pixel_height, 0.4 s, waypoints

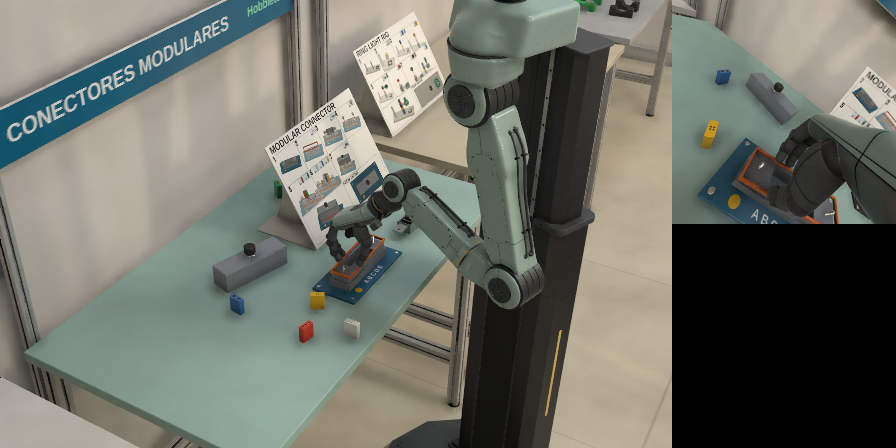R 24 1264 1779, -1 100 0, -86 -1 52, 37, tips 20 26 148, 30 81 149, 9 85 150, -14 52 68. Base. Camera 1335, 0 55 84, 100 1 0

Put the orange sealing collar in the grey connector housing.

R348254075500500500483t500508499i500497500m500494499r500499506 B500500500
